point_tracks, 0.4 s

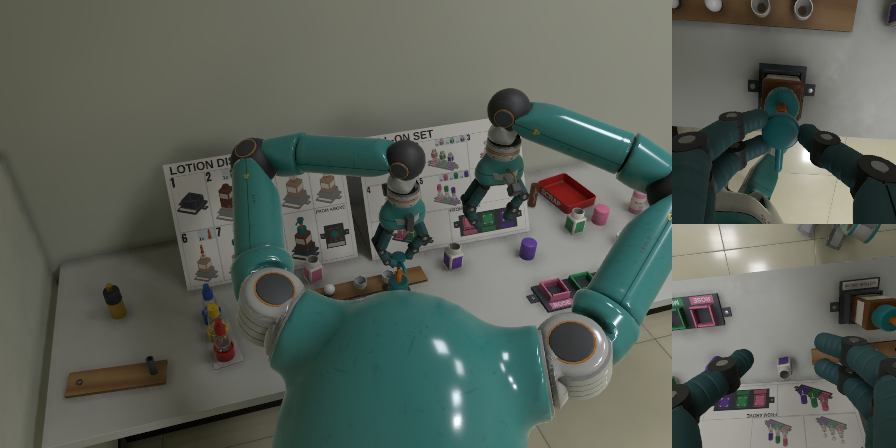R 303 -14 1232, 3 77 64, -98 16 -14, 48, tips 0 -33 145, 12 32 146, -12 32 146. L 129 62 1270, 3 74 67, 96 -21 19, 21, tips 0 18 146, 12 -20 147, -12 -18 146. Base. Camera 1058, -3 -78 -63
0: (499.3, 164.2, 1.155)
1: (507.6, 212.8, 1.236)
2: (474.7, 218.3, 1.227)
3: (0.000, -0.033, 0.145)
4: (0.012, 0.032, 0.146)
5: (-0.012, 0.032, 0.146)
10: (401.5, 208.5, 1.190)
11: (408.6, 251.8, 1.274)
12: (389.7, 256.3, 1.267)
13: (0.000, 0.018, 0.146)
14: (0.012, -0.020, 0.147)
15: (-0.012, -0.018, 0.146)
base: (0.000, 0.000, 0.000)

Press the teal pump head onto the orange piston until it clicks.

0: (499.3, 164.2, 1.156)
1: (507.8, 212.8, 1.237)
2: (474.5, 218.3, 1.227)
10: (401.3, 212.1, 1.196)
11: (404.9, 255.8, 1.278)
12: (393.1, 258.6, 1.274)
13: (0.000, 0.008, 0.142)
14: (0.012, -0.009, 0.144)
15: (-0.012, -0.012, 0.144)
